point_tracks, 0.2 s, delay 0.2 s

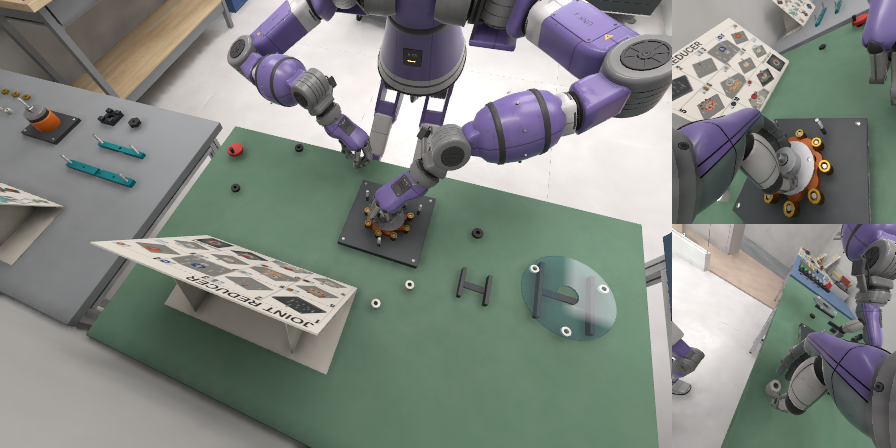R 53 -186 846, 8 47 88, 85 42 -30, 29, tips 15 25 124, 24 69 125, 6 69 125, -10 40 66. L 129 -28 742, 8 48 88, 93 -36 11, 38, tips 14 -19 124, 24 -72 125, 7 -73 126, -11 -43 56. Base. Camera 696, -8 -48 -88
0: (353.0, 123.4, 0.741)
1: (346.4, 153.1, 0.853)
2: (361.8, 159.4, 0.838)
3: (0.015, 0.025, 0.124)
4: (0.024, 0.069, 0.125)
5: (0.006, 0.069, 0.125)
6: (-0.010, 0.040, 0.066)
10: (391.9, 182.6, 0.637)
11: (398.5, 207.5, 0.745)
12: (377.0, 215.9, 0.739)
13: (0.014, -0.019, 0.124)
14: (0.024, -0.072, 0.125)
15: (0.007, -0.073, 0.126)
16: (-0.011, -0.043, 0.056)
base: (0.000, 0.000, 0.000)

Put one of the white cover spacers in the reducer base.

0: (354.0, 129.5, 0.759)
1: (349.6, 158.7, 0.869)
2: (360.3, 163.1, 0.859)
3: (0.015, 0.033, 0.124)
4: (0.024, 0.060, 0.126)
5: (0.006, 0.060, 0.126)
6: (-0.010, 0.040, 0.065)
10: (396.4, 178.6, 0.609)
11: (401.7, 205.2, 0.717)
12: (381.2, 213.7, 0.710)
13: (0.015, -0.022, 0.124)
14: (0.023, -0.072, 0.125)
15: (0.007, -0.071, 0.125)
16: (-0.010, -0.040, 0.066)
